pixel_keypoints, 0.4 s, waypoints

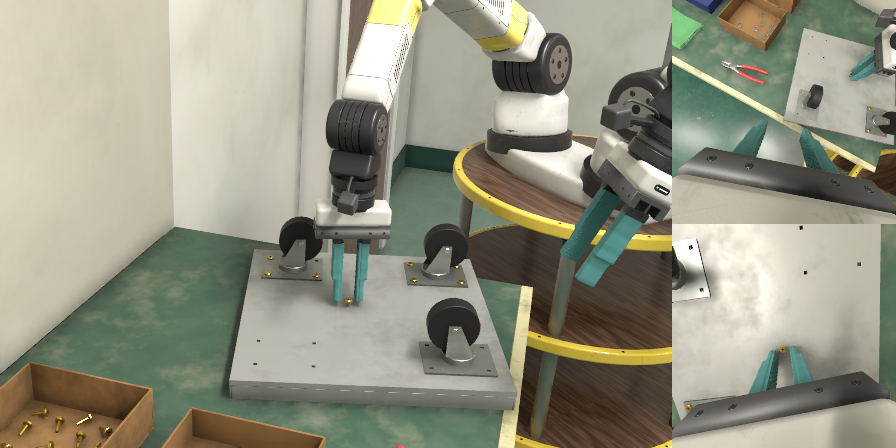R 19 104 1279, -5 93 35, -99 -1 -11, 22. L 299 46 1007, -46 82 35, -2 -40 92, 56. Camera 655, 6 -92 -40

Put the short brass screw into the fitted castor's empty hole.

R516491501517599499505599501 L800432500
